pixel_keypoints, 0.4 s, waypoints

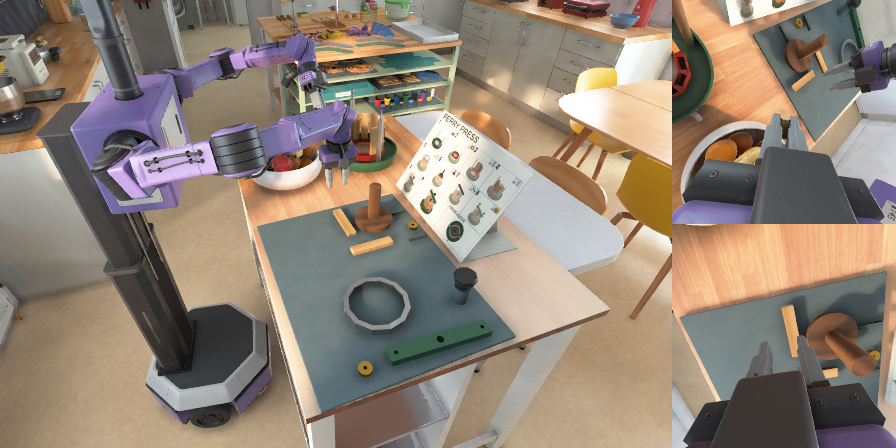R 2 -127 1122, -3 68 74, 94 -23 25, 35. L -47 -367 1243, 30 95 7, -39 19 -90, 11. Base. Camera 1674, -1 -77 -64

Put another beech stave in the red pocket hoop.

R507424555499477539515471541 L489267527495322543499321531 B500500500
